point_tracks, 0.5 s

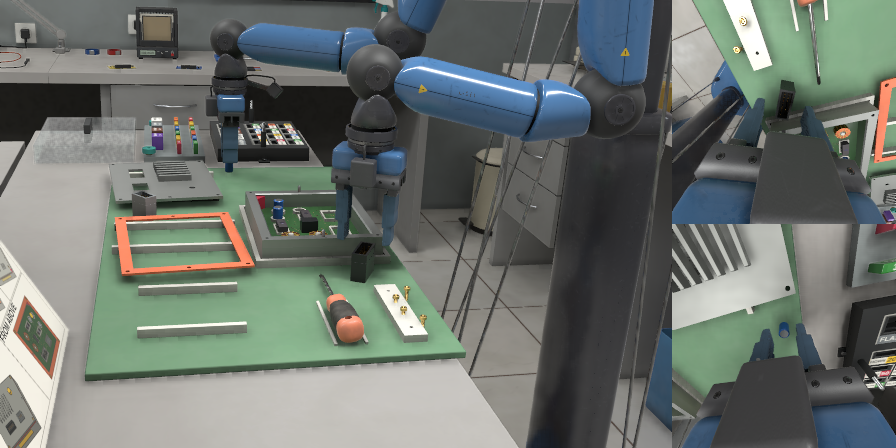R -211 -138 1645, -5 94 34, -20 -34 92, 34. L 42 11 1172, -4 94 33, -96 -13 24, 54. Base. Camera 1342, 5 -94 -34
0: (228.8, 92.8, 1.605)
1: (229.4, 156.7, 1.620)
2: (227.1, 149.5, 1.670)
10: (369.5, 148.4, 1.132)
11: (339.3, 227.6, 1.181)
12: (390.2, 234.6, 1.164)
base: (0.000, 0.000, 0.000)

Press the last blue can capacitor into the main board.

0: (228.7, 100.4, 1.610)
1: (229.4, 164.0, 1.625)
2: (227.0, 156.6, 1.675)
10: (369.2, 148.4, 1.132)
11: (339.0, 227.6, 1.182)
12: (389.9, 234.6, 1.164)
